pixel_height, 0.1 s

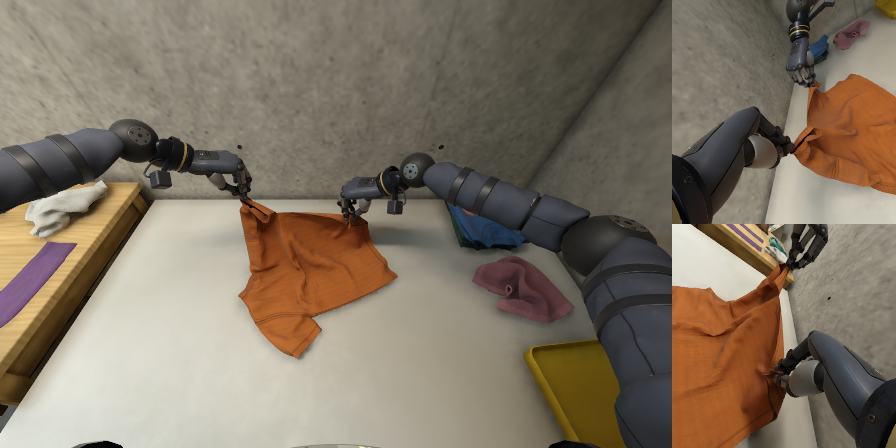R 37 507 476, -16 98 7, -93 -17 33, 0, tips 15 37 125, 21 52 126, 6 51 125, -13 47 122, -27 49 109. L -225 419 462, 15 98 9, -87 17 -47, 0, tips 11 -48 122, 22 -49 125, 5 -52 128, -13 -47 121, -28 -49 109. Base. Head 0 49. Camera 649, 0 75 66, 100 0 0

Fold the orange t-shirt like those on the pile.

R349215127502500499500t505539479i497477489m499489494r500500500l500501500 L245195212504500502500t508470482i496521490m500516492r500500500l500500500 B500500500
